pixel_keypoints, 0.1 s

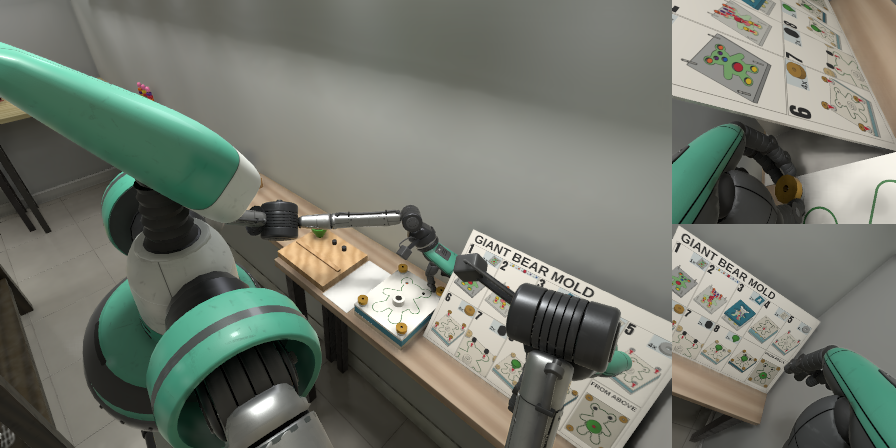R 263 191 466, 3 80 60, 83 -35 42, 96, tips 15 -12 123, 21 106 124, 4 106 125, -13 107 122, -28 104 102. L 279 176 991, 3 80 61, -88 -26 39, 21, tips 17 -30 124, 24 -65 125, 7 -66 125, -10 -40 62, -21 -39 56. Base. Camera 810, -3 -80 -60

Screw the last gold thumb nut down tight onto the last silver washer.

R742632501 L610547500595594499613601500t499500500i499498500m500498500r500500501l500500501
